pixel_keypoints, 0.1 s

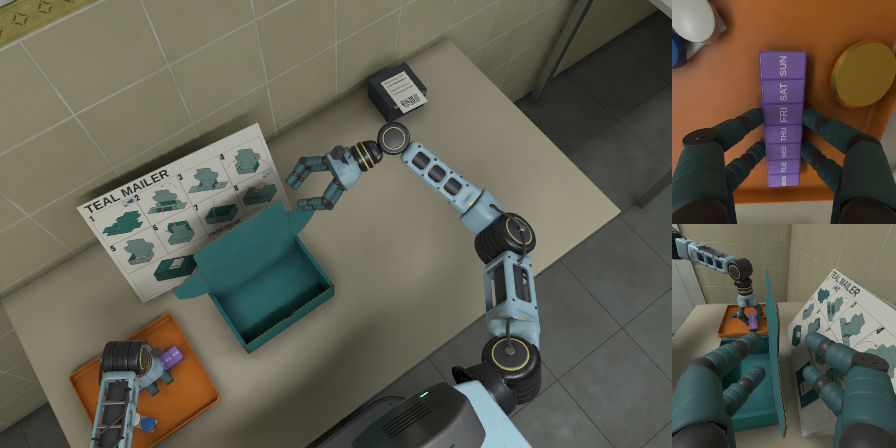R -74 -64 1183, -86 49 11, -44 -84 31, 38, tips 19 -27 131, 19 27 131, -19 27 131, -19 -27 131. L -411 329 1286, -5 34 94, -63 -74 24, 31, tips 19 23 131, 19 -24 131, -19 -24 131, -19 23 131. Base. Camera 1331, -1 -40 -92

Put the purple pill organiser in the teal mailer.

R513409500470472499457434501t500500500i500500501m500500500r500500500 L298704469309703470318723473t500490497i500517495m500516495r500486496 B500500500
